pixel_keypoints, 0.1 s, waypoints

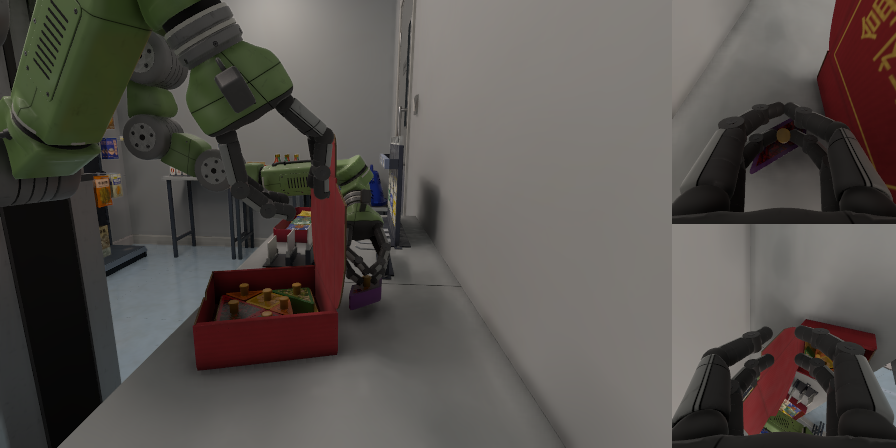R -40 -34 386, 44 76 48, -85 52 -5, 24, tips 18 -20 146, 18 20 147, -18 20 147, -18 -20 146. L 59 92 683, 9 81 -58, -99 3 -11, 0, tips 18 6 146, 18 -7 146, -18 -14 147, -18 14 147. Base. Camera 1083, 1 -97 -23

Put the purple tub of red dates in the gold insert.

R400293500482434500444469500t500500500i500500499m500500501r500500500 L525490509535565511544564515t500498499i500503498m500506498r500494497 B500500500
